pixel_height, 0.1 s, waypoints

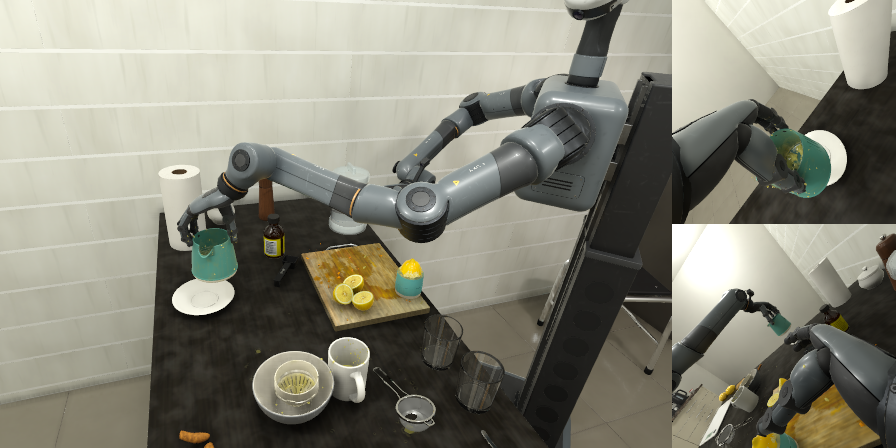R 160 515 1031, -11 14 -98, -99 1 11, 96, tips 17 -19 119, 30 112 120, 6 113 121, -19 113 117. L -259 504 841, 0 100 0, 100 0 -6, 76, tips 16 2 124, 27 -88 125, 6 -93 124, -16 -86 121. Camera 702, 2 48 88, 100 -5 0

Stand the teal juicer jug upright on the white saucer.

R385209187t500500500i500501500m500500500r500500500 L204242172500495501486t502466499i499519499m500511500r500505500
